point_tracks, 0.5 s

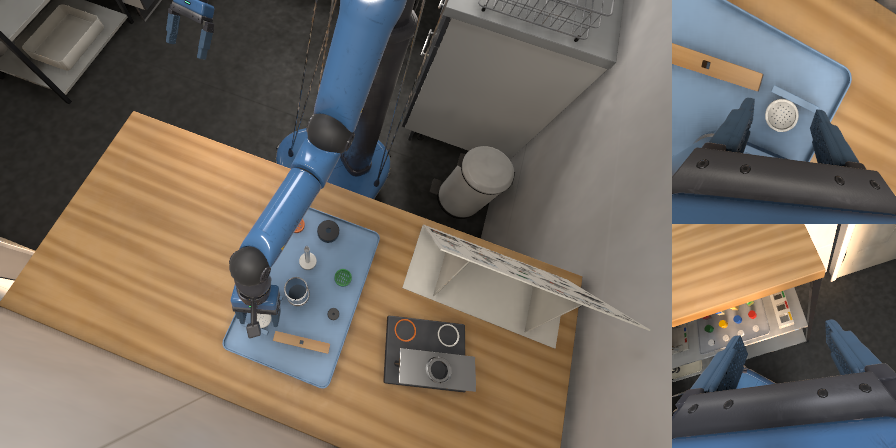R -419 -497 961, -38 81 45, -88 -47 11, 94. L -182 225 819, -9 65 76, -100 -9 -3, 68. Base. Camera 1761, 6 -32 -95
0: (194.0, -1.6, 0.907)
1: (202.6, 54.1, 0.954)
2: (169.0, 37.3, 0.967)
10: (254.1, 292.2, 0.729)
11: (240.3, 315.5, 0.818)
12: (277.1, 318.7, 0.821)
base: (0.000, 0.000, 0.000)

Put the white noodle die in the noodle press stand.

0: (193.9, -1.6, 0.907)
1: (202.5, 54.1, 0.954)
2: (168.9, 37.3, 0.967)
10: (256.3, 294.3, 0.755)
11: (250.7, 317.3, 0.845)
12: (270.1, 319.1, 0.846)
